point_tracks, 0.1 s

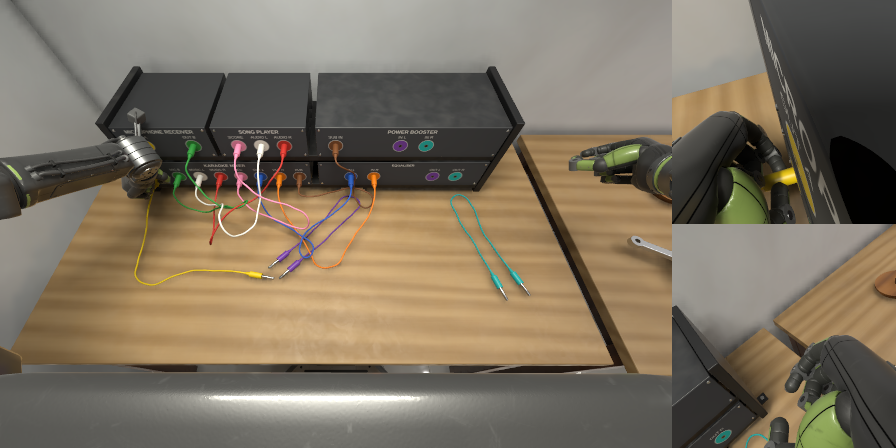R 430 -119 515, -51 -12 85, 81 -38 44, 14, tips 17 26 106, 17 67 108, 6 43 74, -10 40 66, -22 39 59. L -463 -111 757, 13 9 99, 98 -14 -12, 0, tips 14 -38 104, 18 -58 107, 7 -45 62, -10 -43 56, -22 -42 51. Base. Head 0 58. Camera 639, 0 -53 -85
0: (674.1, 150.8, 0.413)
1: (568.5, 160.1, 0.507)
2: (576.9, 154.8, 0.522)
3: (0.017, 0.026, 0.106)
4: (0.017, 0.067, 0.108)
5: (0.006, 0.043, 0.074)
6: (-0.010, 0.040, 0.066)
7: (-0.022, 0.039, 0.059)
10: (121.3, 168.6, 0.638)
11: (164.2, 180.6, 0.755)
12: (157.3, 181.8, 0.758)
13: (0.014, -0.038, 0.104)
14: (0.018, -0.058, 0.107)
15: (0.007, -0.045, 0.062)
16: (-0.010, -0.043, 0.056)
17: (-0.022, -0.042, 0.051)
base: (0.000, 0.000, 0.000)
head: (0.002, 1.017)

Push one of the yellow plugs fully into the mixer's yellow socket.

0: (672.4, 150.2, 0.415)
1: (567.6, 159.6, 0.509)
2: (576.0, 154.3, 0.524)
3: (0.017, 0.027, 0.107)
5: (0.006, 0.044, 0.074)
6: (-0.010, 0.041, 0.066)
7: (-0.021, 0.039, 0.060)
10: (121.5, 168.9, 0.639)
11: (164.6, 180.8, 0.756)
12: (157.2, 182.1, 0.759)
13: (0.013, -0.035, 0.104)
14: (0.018, -0.061, 0.108)
base: (0.000, 0.000, -0.001)
